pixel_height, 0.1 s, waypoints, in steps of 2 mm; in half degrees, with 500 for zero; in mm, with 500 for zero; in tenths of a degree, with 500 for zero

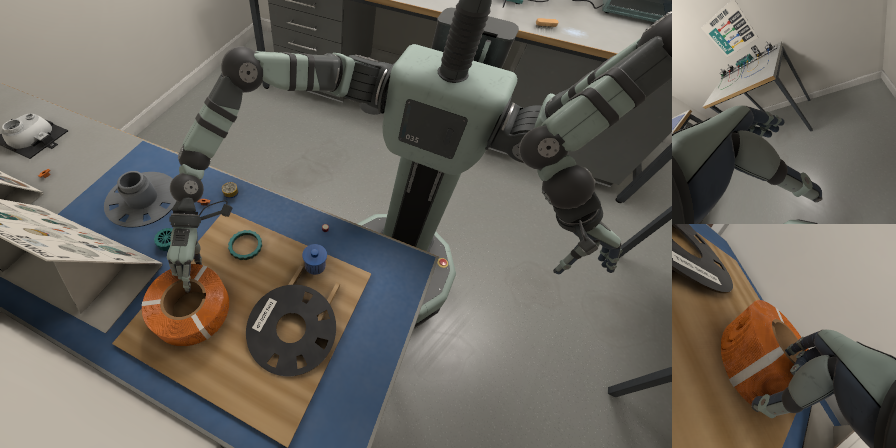R -313 761 383, -1 94 -33, -3 -33 -94, 43, tips 13 1 104, 12 77 105, 5 36 62, -8 34 56. L 479 590 322, 3 96 -29, -100 0 -8, 81, tips 13 10 103, 18 -89 104, 3 -89 105, -11 -90 102. Base. Camera 1631, 2 82 57, 100 -2 0

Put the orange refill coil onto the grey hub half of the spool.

R195275435500512500501t500500500i500500500m500500500r500500500 L584267521500500500500 B500501500
